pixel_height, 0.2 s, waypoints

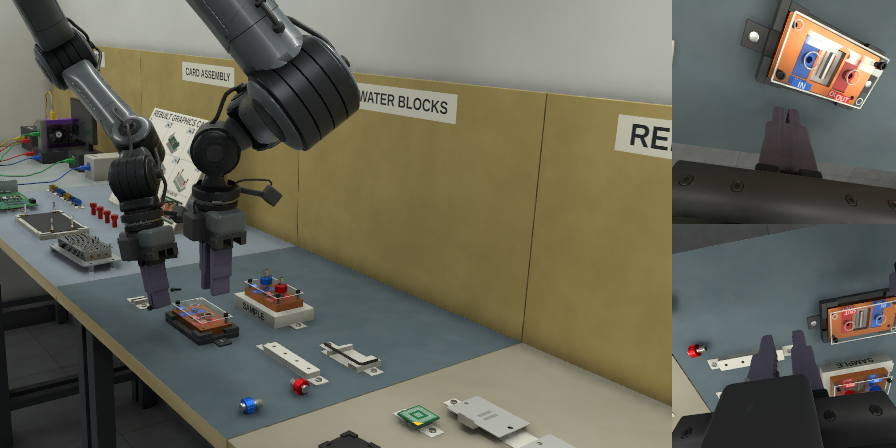R -169 376 1083, -2 100 6, -61 -6 79, 18. L -282 450 1202, 20 97 -13, 72 -24 -65, 2. Base. Camera 505, 1 25 97, 100 -3 0

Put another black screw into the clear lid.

R201275133519497505500 L159291069482466492498 B500500500
